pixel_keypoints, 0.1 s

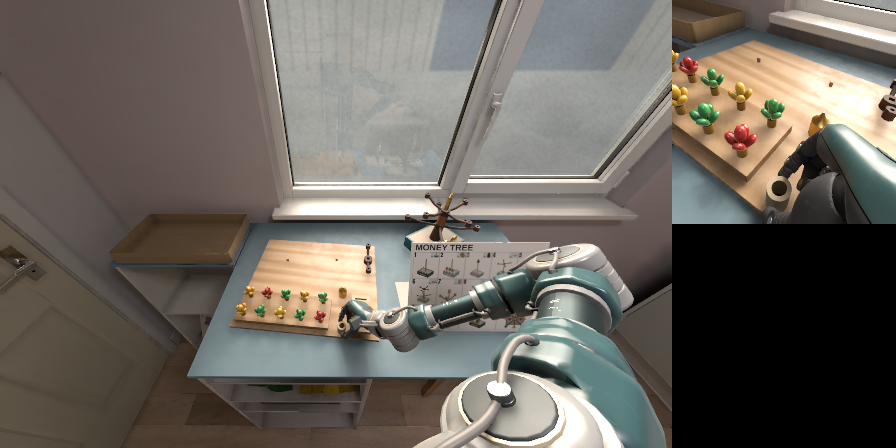R 20 310 681, -48 72 50, -17 -63 75, 18, tips 16 23 124, 15 68 126, 7 44 74, -10 40 66, -22 40 59. Base. Head -30 40. Camera 1617, 0 -77 -64

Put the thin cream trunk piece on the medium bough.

R527619502507658507505644497t500504500i500495500m500500500r500500500l500500500 B500500500
